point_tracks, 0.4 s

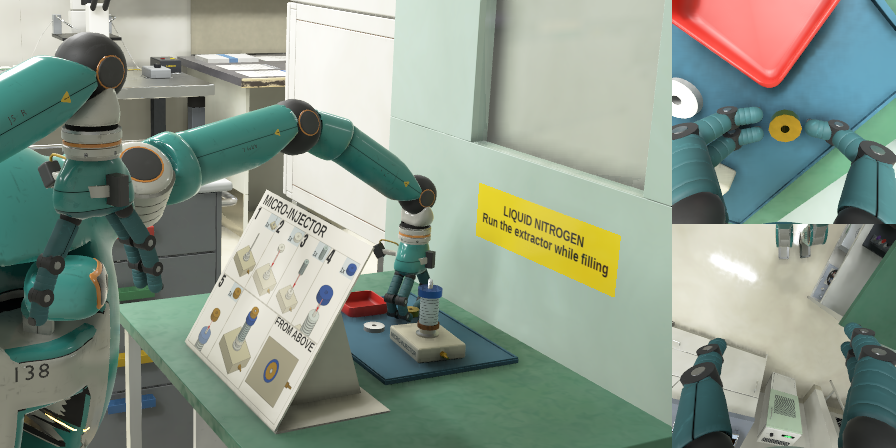R -251 72 1131, -3 97 26, 60 -19 78, 126, tips 0 -75 146, 12 74 147, -12 74 147. L 139 173 2030, -4 97 25, 52 -20 83, 41, tips 0 30 130, 12 -28 130, -12 -28 131. Base. Camera 696, 3 -97 -26
0: (92.3, 180.1, 1.101)
1: (38.7, 309.4, 1.074)
2: (146.6, 276.2, 1.188)
3: (0.000, -0.075, 0.146)
4: (0.012, 0.074, 0.147)
5: (-0.012, 0.074, 0.147)
10: (412.6, 253.6, 2.000)
11: (416.6, 310.6, 2.055)
12: (401.5, 319.3, 2.005)
13: (0.000, 0.030, 0.130)
14: (0.012, -0.028, 0.130)
15: (-0.012, -0.028, 0.131)
base: (0.000, 0.000, 0.000)

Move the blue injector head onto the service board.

10: (415.0, 232.8, 1.972)
11: (422.5, 291.4, 2.027)
12: (400.2, 299.2, 1.978)
13: (0.000, 0.033, 0.130)
14: (0.012, -0.032, 0.130)
15: (-0.012, -0.032, 0.131)
